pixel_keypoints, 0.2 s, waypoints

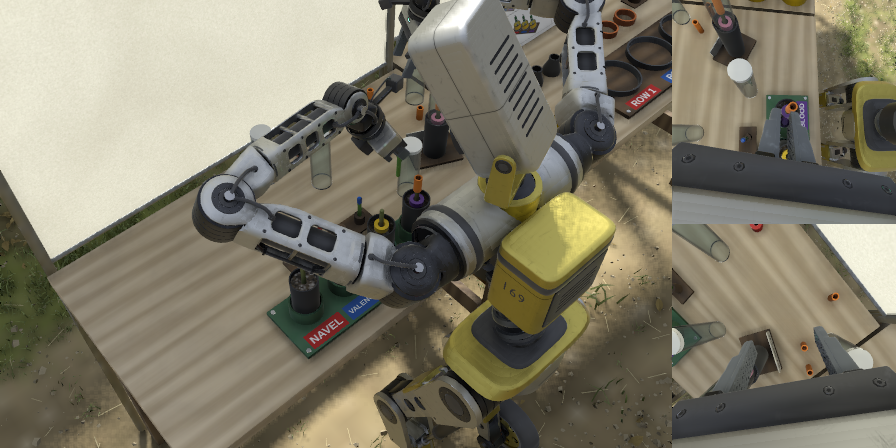R 151 -364 1633, -25 65 72, -20 -76 62, 70. L 122 -141 1386, 51 29 81, 48 68 -55, 10. Base. Camera 1261, -3 -62 -78

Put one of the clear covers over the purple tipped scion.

R596168541579251541575215540 L553348495585391497577379495 B500500500
